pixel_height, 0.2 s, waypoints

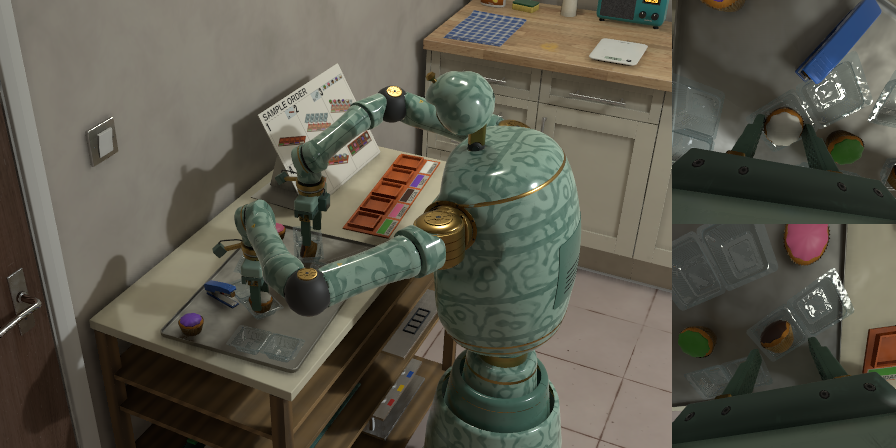R -71 1198 1895, 0 100 1, 31 -1 95, 66. L -184 1228 1668, 0 100 1, 20 -1 98, 52. Base. Camera 1275, 0 53 85, 100 1 0

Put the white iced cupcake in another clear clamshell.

R305235073500471500500 L259299041501500500512
